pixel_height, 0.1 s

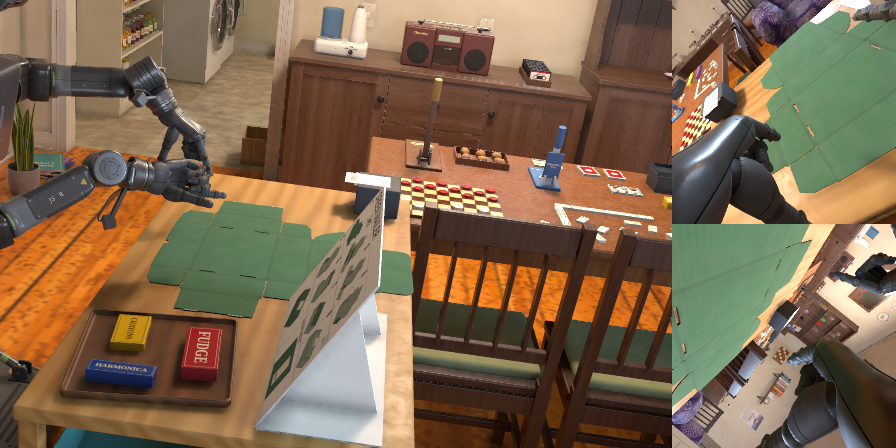R -167 620 1580, 98 14 -15, 12 19 97, 72, tips 15 -12 123, 15 106 124, 6 43 74, -10 40 66, -21 39 59. L -267 656 1841, 0 100 0, -100 0 7, 72, tips 15 12 123, 15 -106 124, 6 -43 74, -10 -40 66, -21 -39 59. Base. Camera 779, 5 38 92, 99 -12 0

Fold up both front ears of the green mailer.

R202209124501493529499t500500500i500500500m500500500r500500500l500500500 L184167123500500500499t500500500i500500500m500500500r500500499l501500500 B500500500
